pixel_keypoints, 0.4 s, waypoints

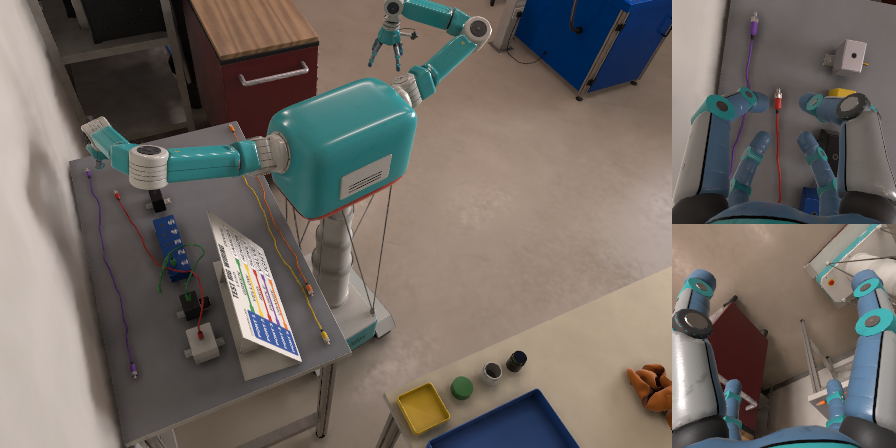R 184 -611 1902, -6 62 78, -82 42 -39, 126, tips 0 -73 123, 72 0 123, 0 72 123, -72 0 123. L -742 -216 1660, -32 21 92, 25 -92 30, 38, tips 0 26 123, 25 0 123, 0 -26 123, -26 0 123. Base. Camera 1419, 6 -62 -78

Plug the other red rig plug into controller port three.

R553207500i500500500 L279441575282431567275458572t500500499i500500500m500500500r500500500
